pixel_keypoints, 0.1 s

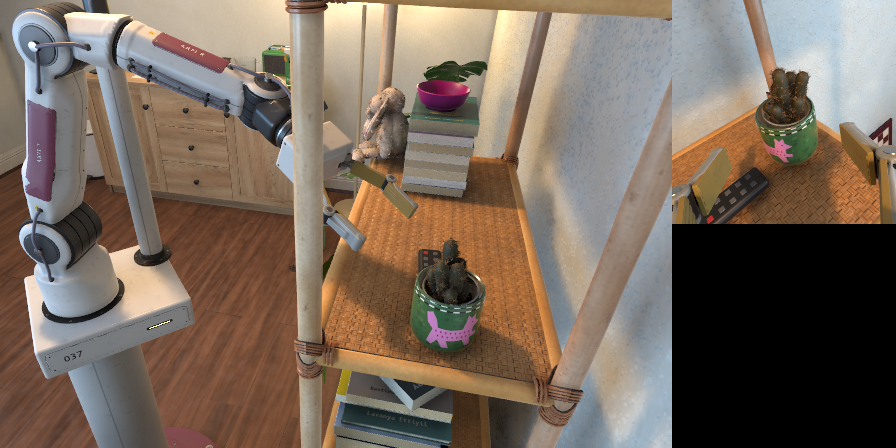R 66 -2 665, 66 69 -31, -69 38 -62, 106. Camera 1596, 2 -85 -53

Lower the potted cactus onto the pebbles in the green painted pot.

R488411505568471505512519506
